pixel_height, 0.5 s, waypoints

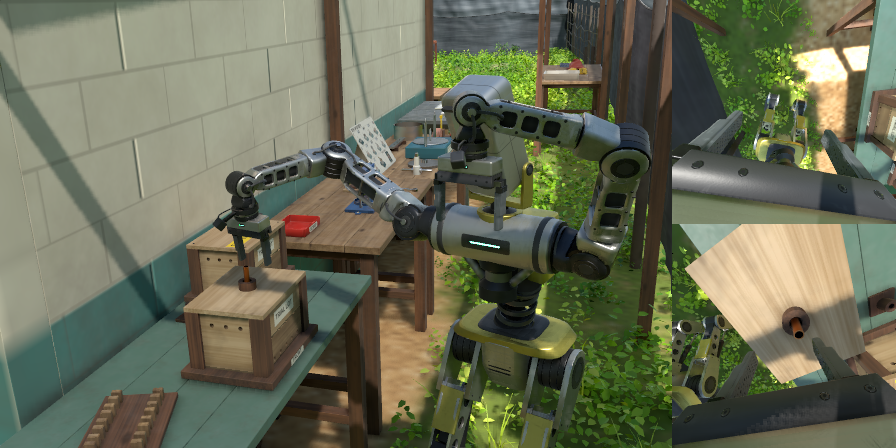R -243 620 1689, 7 99 12, -84 0 54, 76. L 235 396 1243, 0 100 0, -79 0 61, 110. Base. Camera 906, -1 30 95, 100 5 0

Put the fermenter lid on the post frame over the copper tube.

R267241331500500500500 L468218510 B500500500
